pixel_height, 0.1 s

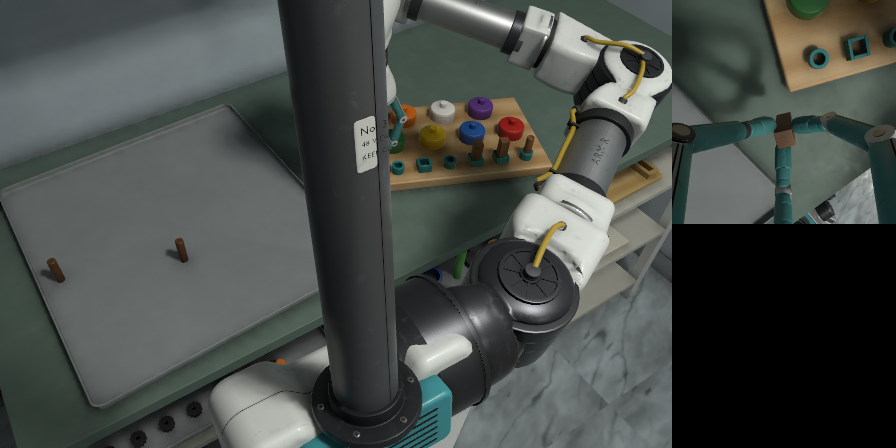R 58 726 810, 7 99 10, 80 0 -60, 16, tips 0 -15 199, 12 7 199, -13 7 199. Base. Camera 836, 0 74 67, 100 0 0

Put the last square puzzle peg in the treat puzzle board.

R403145106503500498485t500502499i497497499m502498499 B500500500
